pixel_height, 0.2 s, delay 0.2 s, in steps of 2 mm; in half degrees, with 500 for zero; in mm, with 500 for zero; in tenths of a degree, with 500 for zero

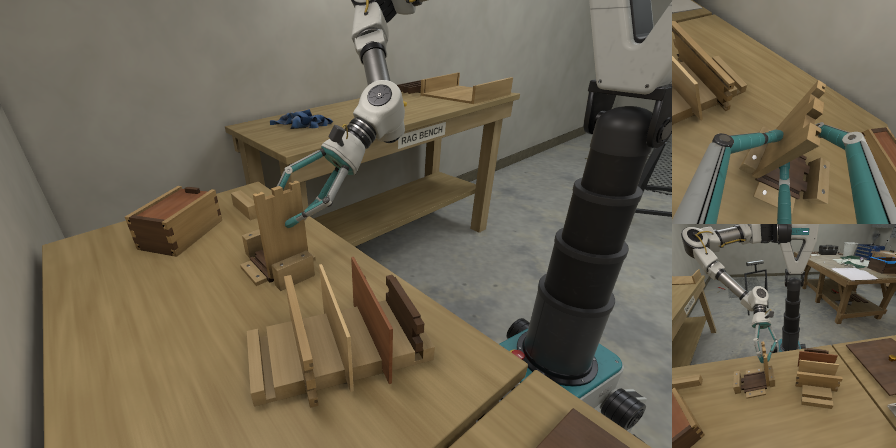R -112 339 632, -67 60 -44, -56 -2 83, 23, tips 0 -7 199, 19 13 200, -20 12 200. Base. Camera 1266, -3 49 87, 100 6 0

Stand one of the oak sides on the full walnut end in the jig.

R288222461500500500485t500518493i498488498m502489498 B500500500
